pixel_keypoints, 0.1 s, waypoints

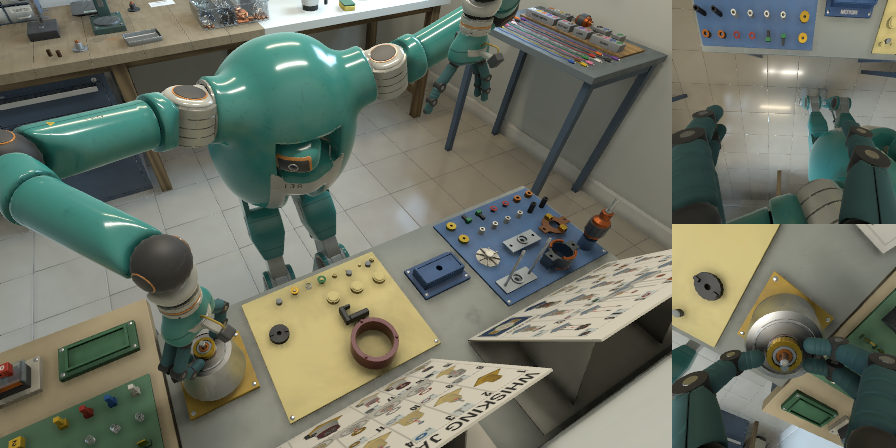R -219 210 654, -2 69 72, -40 66 -64, 37, tips 0 -28 130, 12 27 130, -12 27 131. L 268 -277 872, -1 69 73, -89 32 -32, 126, tips 0 75 145, 12 -74 147, -12 -74 147. Base. Camera 709, 1 -69 -72

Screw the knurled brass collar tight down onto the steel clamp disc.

R351629499373660504367712495t500499500i500500500m500500500 L632232500592325500643303500 B500500500
